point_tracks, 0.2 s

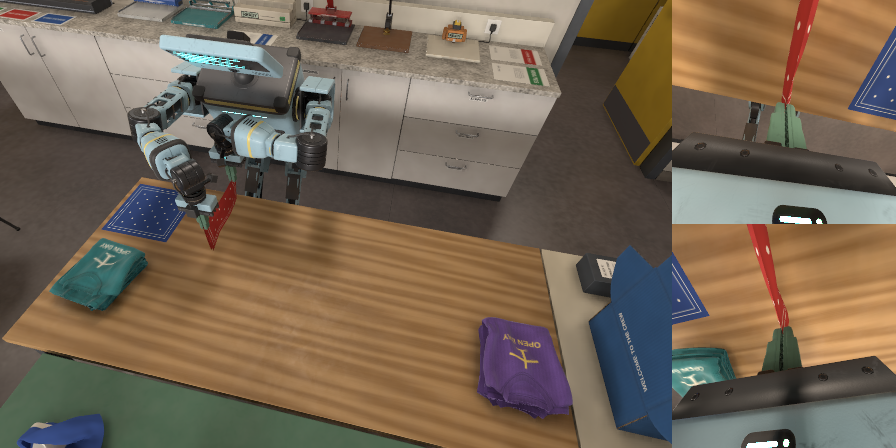R -421 2 1192, -3 67 74, 98 18 -11, 2. L -374 -169 1348, -3 67 74, -98 -17 12, 2. Base. Camera 1865, 4 -67 -74
0: (194.5, 196.6, 1.103)
1: (200.5, 223.0, 1.194)
2: (206.8, 224.2, 1.191)
10: (225.6, 149.3, 1.260)
11: (228.9, 175.9, 1.350)
12: (234.5, 176.9, 1.347)
base: (0.000, 0.000, 0.000)

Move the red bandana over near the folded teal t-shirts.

0: (199.6, 197.6, 1.108)
1: (205.7, 224.0, 1.198)
2: (211.5, 225.0, 1.196)
10: (230.2, 150.4, 1.265)
11: (233.6, 177.0, 1.354)
12: (238.8, 177.8, 1.352)
